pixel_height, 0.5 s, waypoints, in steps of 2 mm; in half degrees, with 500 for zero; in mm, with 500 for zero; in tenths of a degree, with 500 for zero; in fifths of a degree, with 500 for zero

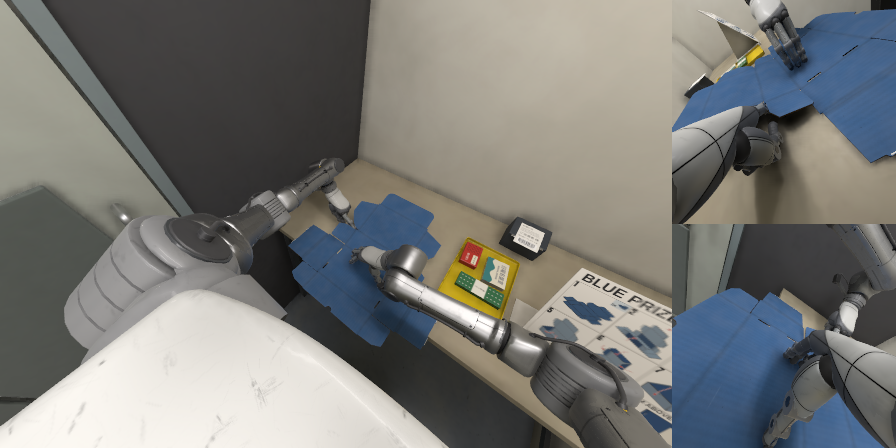R 101 710 376, -2 100 3, -65 -4 76, 104, tips 9 -11 133, 25 113 135, 7 112 135, -11 113 131. L 5 736 636, -5 100 4, -79 -6 61, 0, tips 29 -91 94, 27 -155 105, 6 -42 71, -11 -40 64. Base. Head 39 50. Camera 1506, 0 77 64, 100 0 0

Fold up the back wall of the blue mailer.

R364272394498501499500t500503501i500499500m497503501r500500500 L330223401500475501500t499501500i507498496m500499498r500500500 B500500500
